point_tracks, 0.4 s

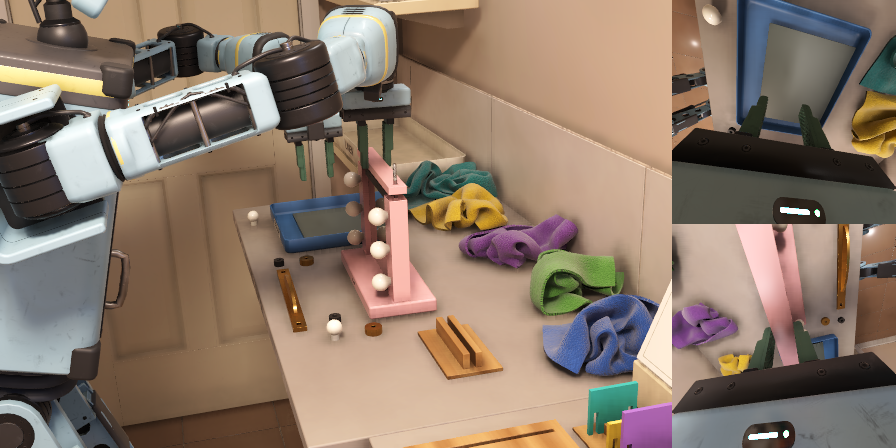R 67 -108 1397, 4 94 34, -99 9 -14, 27. L -39 -104 1688, 8 94 34, 98 -14 16, 45. Base. Camera 586, -6 -94 -33
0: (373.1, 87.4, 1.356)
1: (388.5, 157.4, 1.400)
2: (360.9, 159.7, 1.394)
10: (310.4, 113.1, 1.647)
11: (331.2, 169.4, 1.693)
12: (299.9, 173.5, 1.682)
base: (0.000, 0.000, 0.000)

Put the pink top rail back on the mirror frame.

0: (371.5, 95.4, 1.362)
1: (380.3, 165.6, 1.403)
2: (368.6, 166.8, 1.401)
10: (310.6, 113.1, 1.647)
11: (331.3, 169.3, 1.693)
12: (300.0, 173.4, 1.682)
